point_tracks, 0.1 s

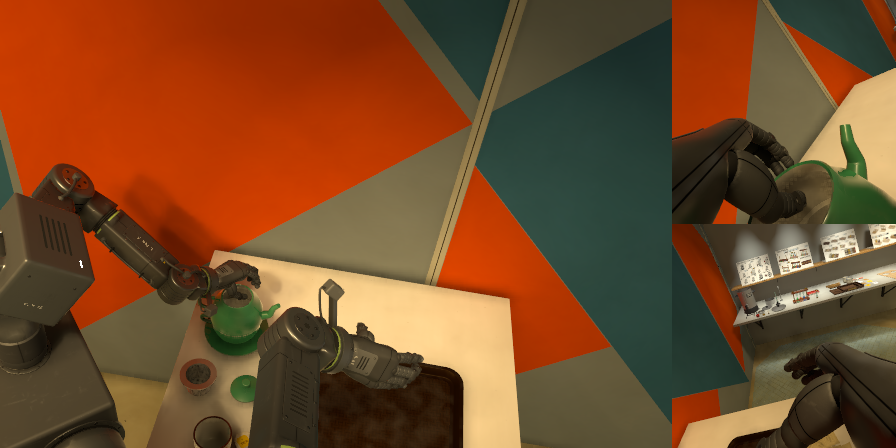R 80 182 1055, 29 -4 96, 84 49 -23, 81, tips 13 -10 103, 18 89 104, 3 90 105, -11 90 102, -24 88 86. L -200 152 1617, 33 51 80, -67 72 -17, 24, tips 13 -21 104, 18 -57 105, 3 -58 105, -11 -57 102, -23 -59 92. Base. Camera 2092, 11 -71 -69
0: (368.4, 362.0, 0.941)
1: (359.5, 326.0, 1.067)
2: (416.7, 361.3, 1.044)
3: (0.013, -0.010, 0.103)
4: (0.018, 0.089, 0.104)
5: (0.003, 0.090, 0.105)
6: (-0.011, 0.090, 0.102)
7: (-0.024, 0.088, 0.086)
10: (224.7, 265.0, 1.521)
11: (241.9, 295.7, 1.613)
12: (255.1, 281.8, 1.621)
13: (0.013, -0.021, 0.104)
14: (0.018, -0.057, 0.105)
15: (0.003, -0.058, 0.105)
16: (-0.011, -0.057, 0.102)
17: (-0.023, -0.059, 0.092)
base: (0.000, 0.000, 0.000)

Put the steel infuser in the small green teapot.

0: (368.3, 362.0, 0.941)
1: (359.5, 325.9, 1.067)
2: (416.7, 361.2, 1.044)
10: (222.2, 262.2, 1.507)
11: (239.7, 293.4, 1.599)
12: (253.0, 279.3, 1.607)
14: (0.018, -0.058, 0.105)
15: (0.004, -0.058, 0.105)
